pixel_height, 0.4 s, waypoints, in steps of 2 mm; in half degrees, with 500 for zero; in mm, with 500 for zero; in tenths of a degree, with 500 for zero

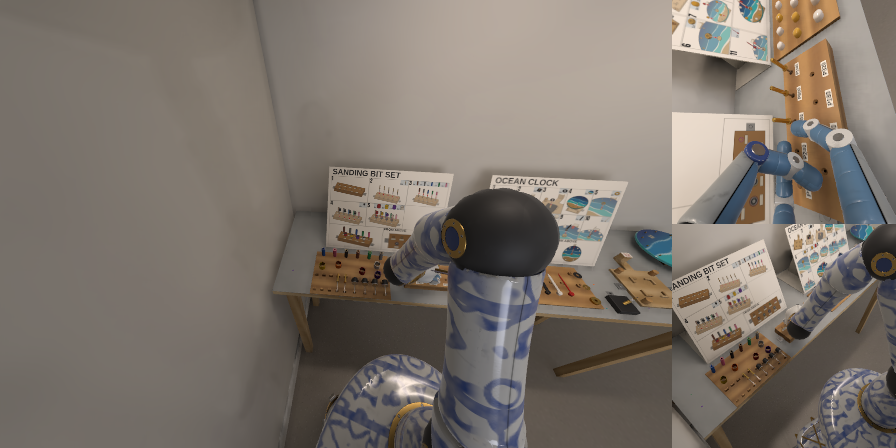R 318 620 406, 66 60 45, -47 80 -38, 26, tips 0 28 102, 15 9 147, -15 9 146. Base. Camera 1541, 0 72 69, 100 0 0

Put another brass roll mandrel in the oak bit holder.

R403267467449484521501t500500500i500500500m500500500 B500500500
